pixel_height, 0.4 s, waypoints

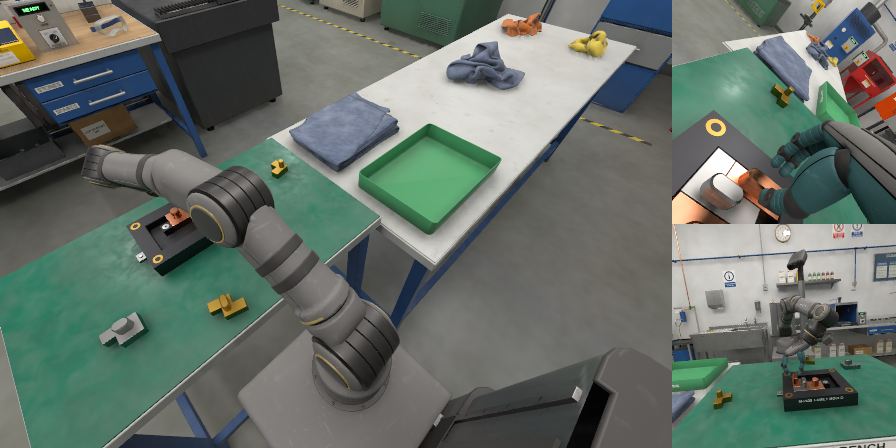R -330 526 477, 2 100 4, 79 -4 62, 22, tips 13 22 105, 20 56 105, 6 56 105. Base. Camera 599, 0 79 61, 100 0 0

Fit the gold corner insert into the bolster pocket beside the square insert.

R250164090498497502506t500497500i500503500m499503500 B500500500
